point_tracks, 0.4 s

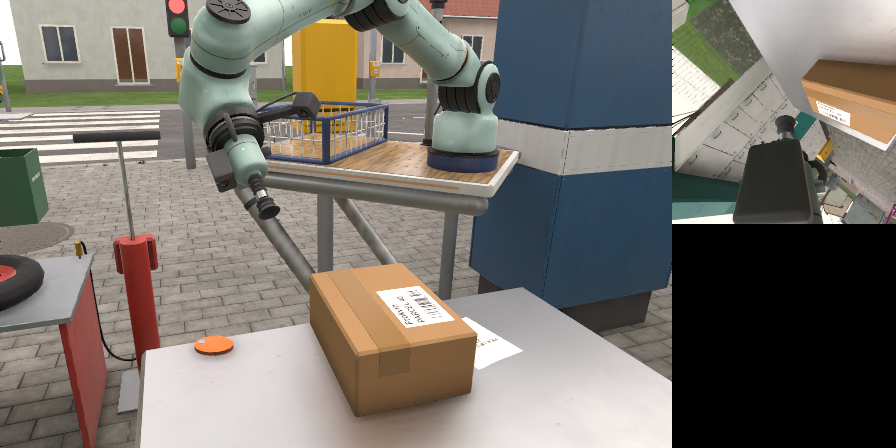R -71 -12 510, 41 80 -43, -1 48 88, 40. Camera 1215, 1 -95 -32
0: (232.7, 130.9, 0.562)
1: (265.2, 197.1, 0.484)
2: (271.3, 225.2, 0.537)

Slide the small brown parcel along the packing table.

0: (233.0, 128.7, 0.561)
1: (265.6, 194.6, 0.483)
2: (271.7, 223.1, 0.536)
